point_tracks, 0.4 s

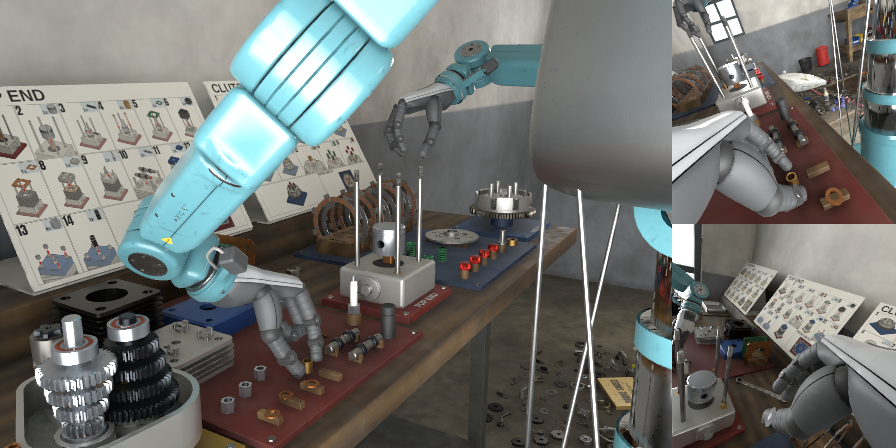R 135 -132 1097, -13 95 -27, -98 -16 -9, 21, tips 15 29 125, 21 65 125, 4 65 125. L -35 156 734, 42 91 5, -51 28 -81, 11, tips 16 -28 125, 15 -65 125, 7 -43 74. Base. Camera 340, -1 -97 -23
0: (418.2, 85.8, 1.130)
1: (423.4, 149.2, 1.099)
2: (400.7, 145.3, 1.095)
3: (0.015, 0.029, 0.125)
4: (0.021, 0.065, 0.125)
5: (0.004, 0.065, 0.125)
10: (261.2, 264.0, 0.727)
11: (297.1, 363.2, 0.721)
12: (312.0, 350.9, 0.747)
13: (0.016, -0.028, 0.125)
14: (0.015, -0.065, 0.125)
15: (0.007, -0.043, 0.074)
base: (0.000, 0.000, 0.000)

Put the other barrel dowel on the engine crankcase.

0: (418.2, 85.7, 1.130)
1: (423.3, 149.1, 1.099)
2: (400.7, 145.2, 1.095)
3: (0.016, 0.029, 0.124)
10: (261.1, 264.2, 0.727)
11: (298.6, 361.8, 0.724)
12: (309.8, 352.6, 0.744)
13: (0.015, -0.033, 0.125)
14: (0.015, -0.060, 0.125)
15: (0.007, -0.043, 0.073)
